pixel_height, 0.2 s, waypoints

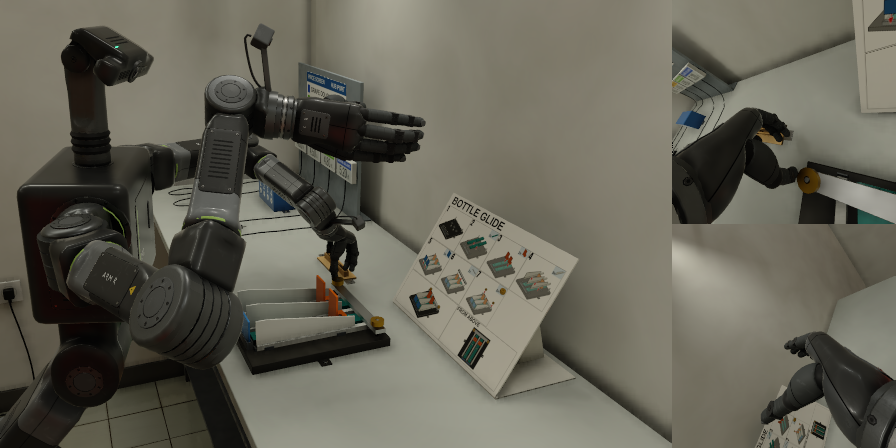R 75 174 913, 75 11 65, 64 8 -76, 96, tips 15 -12 123, 21 106 124, 4 106 125, -13 107 122, -28 104 102. L 27 663 1454, 0 100 0, -50 0 -87, 48, tips 12 -14 124, 24 -77 126, 7 -77 125, -10 -41 66, -21 -39 59. Base. Camera 721, 1 35 94, 100 -2 0

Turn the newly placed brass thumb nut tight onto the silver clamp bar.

R387116547 L351272058500489500498t503498500i500500500r500500499l500500500 B500500500
